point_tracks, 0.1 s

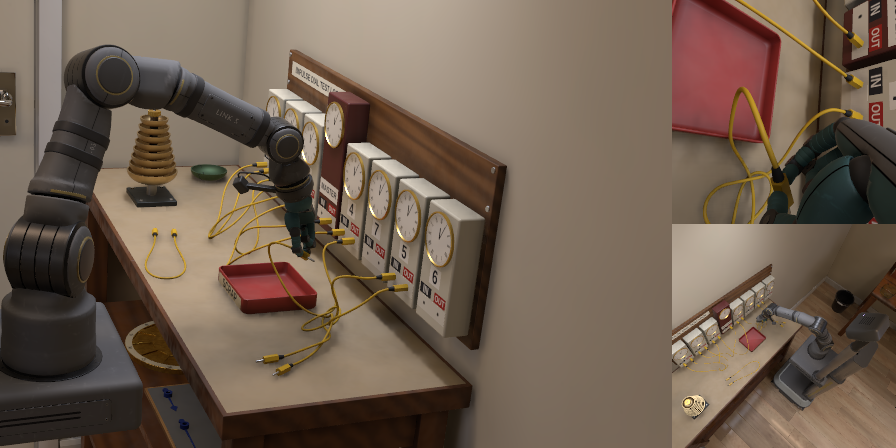R -56 58 1769, 6 100 -7, 32 5 95, 1, tips 14 30 90, 15 50 91, 5 38 52. Base. Camera 760, 9 -94 -33
0: (297.3, 187.1, 1.778)
1: (299.5, 257.4, 1.760)
2: (303.9, 257.6, 1.779)
3: (0.014, 0.030, 0.090)
4: (0.015, 0.050, 0.091)
5: (0.005, 0.038, 0.052)
base: (0.000, 0.000, 0.000)

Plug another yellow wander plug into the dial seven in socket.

0: (297.0, 187.9, 1.781)
1: (316.0, 255.9, 1.786)
2: (316.3, 254.0, 1.806)
3: (0.018, 0.050, 0.076)
4: (0.019, 0.031, 0.078)
5: (0.005, 0.038, 0.053)
